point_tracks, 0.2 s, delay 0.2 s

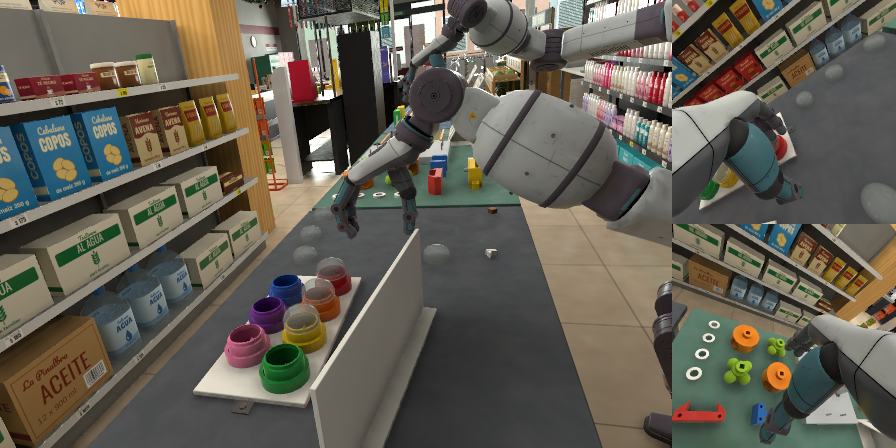R 280 -392 1311, 12 93 35, -80 -12 58, 119, tips 21 -14 152, 30 130 154, 6 130 155. L 81 2 794, 11 93 35, 96 -1 -29, 82, tips 21 -7 153, 30 -109 155, 6 -109 155. Base. Camera 402, -12 -93 -35
0: (425.3, 51.7, 1.268)
1: (449.0, 92.5, 1.270)
2: (406.5, 95.2, 1.351)
3: (0.021, -0.014, 0.152)
4: (0.030, 0.130, 0.154)
5: (0.006, 0.130, 0.155)
10: (373.5, 160.2, 0.752)
11: (406.8, 224.0, 0.779)
12: (352.0, 224.4, 0.809)
13: (0.021, -0.007, 0.153)
14: (0.030, -0.109, 0.155)
15: (0.006, -0.109, 0.155)
base: (0.000, 0.000, 0.000)

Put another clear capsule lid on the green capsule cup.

0: (425.3, 51.6, 1.268)
1: (449.0, 92.5, 1.270)
2: (406.5, 95.1, 1.351)
10: (418.3, 160.3, 0.802)
11: (448.8, 219.9, 0.829)
12: (395.7, 220.8, 0.860)
13: (0.022, -0.007, 0.153)
14: (0.030, -0.110, 0.155)
